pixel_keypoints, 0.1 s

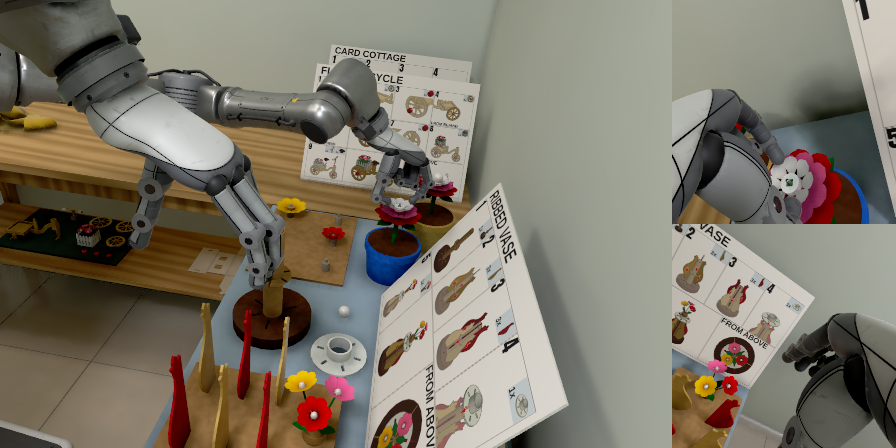R -120 20 451, -9 85 53, 97 20 -15, 104, tips 9 -10 133, 25 112 135, 7 113 135, -11 113 131. L 117 -38 906, -5 89 44, -96 9 -28, 20, tips 15 -25 122, 17 -75 124, 7 -47 70, -11 -45 62. Camera 594, 9 -84 -53

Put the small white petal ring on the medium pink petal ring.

L570373500557468503569466498t500497499i500502498m500500502r500500502
